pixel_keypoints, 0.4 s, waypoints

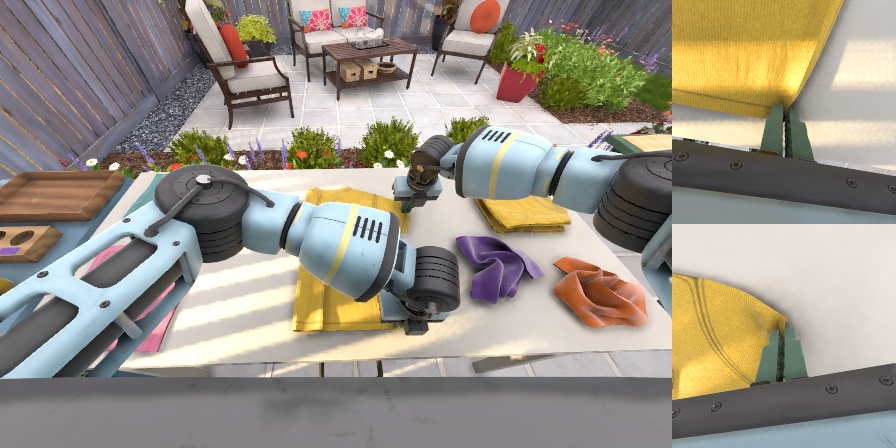R 206 -46 672, 0 47 88, 100 -2 1, 4. L 135 206 483, 0 62 79, 100 -1 0, 5. Base. Head 0 52. Camera 1302, 0 -62 -78

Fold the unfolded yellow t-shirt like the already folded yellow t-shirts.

R576419445557462454568462454 L575608472569640476554640477 B500500500 E501500
